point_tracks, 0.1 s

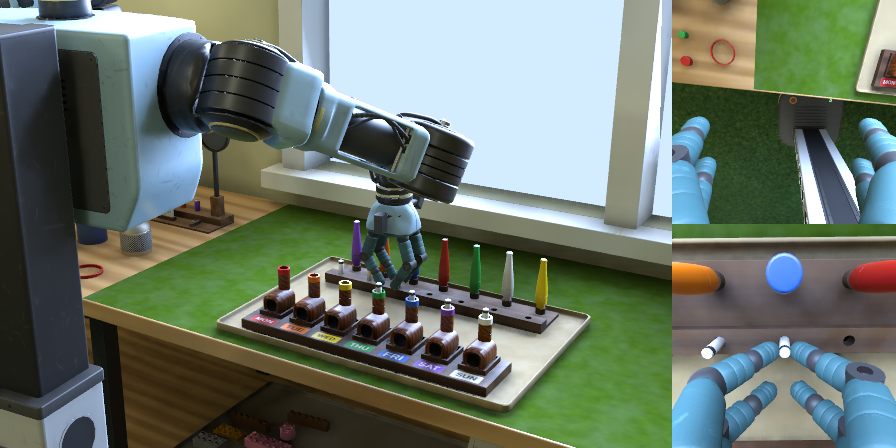R 96 87 1597, 1 94 33, 84 17 -52, 7, tips 19 -11 131, 19 13 131, -19 13 131, -19 -14 131. L -358 -154 1514, 0 94 33, 89 15 -43, 112, tips 19 66 131, 19 -66 131, -19 -66 131, -19 66 131. Base. Camera 1439, -1 -94 -33
0: (393.0, 207.1, 1.558)
1: (385.2, 273.8, 1.604)
2: (399.5, 277.1, 1.590)
3: (0.019, -0.011, 0.131)
4: (0.019, 0.013, 0.131)
5: (-0.019, 0.013, 0.131)
6: (-0.019, -0.014, 0.131)
10: (102.1, 49.4, 1.474)
11: (141.9, 130.0, 1.485)
12: (76.4, 121.4, 1.542)
13: (0.019, 0.066, 0.131)
14: (0.019, -0.066, 0.131)
15: (-0.019, -0.066, 0.131)
16: (-0.019, 0.066, 0.131)
base: (0.000, 0.000, 0.000)

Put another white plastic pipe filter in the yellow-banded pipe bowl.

0: (393.1, 207.0, 1.557)
1: (385.5, 273.8, 1.604)
2: (399.4, 277.0, 1.590)
3: (0.019, -0.012, 0.131)
4: (0.019, 0.014, 0.131)
5: (-0.019, 0.010, 0.131)
6: (-0.019, -0.010, 0.131)
